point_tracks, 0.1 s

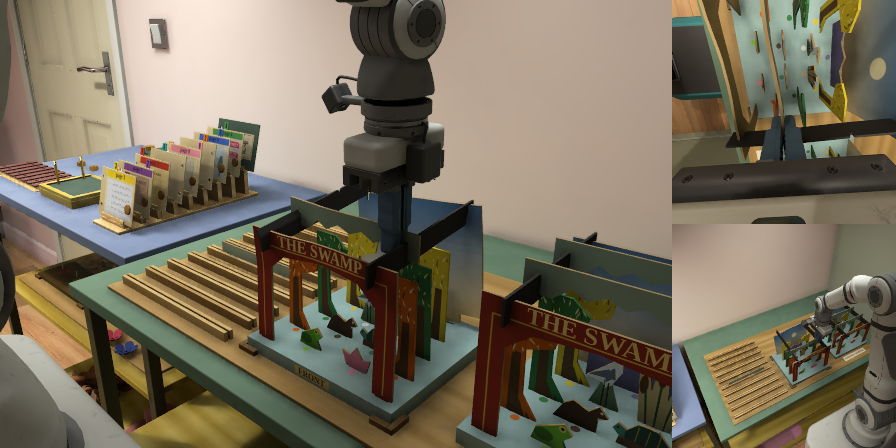R 63 18 623, 2 93 38, 68 -29 68, 3. Base. Camera 411, -1 -94 -34
0: (394.9, 130.3, 0.578)
1: (386.8, 243.3, 0.615)
2: (399.6, 236.7, 0.631)
base: (0.000, 0.000, 0.000)

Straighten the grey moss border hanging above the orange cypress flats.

0: (395.1, 130.6, 0.577)
1: (386.5, 243.9, 0.614)
2: (400.2, 236.9, 0.631)
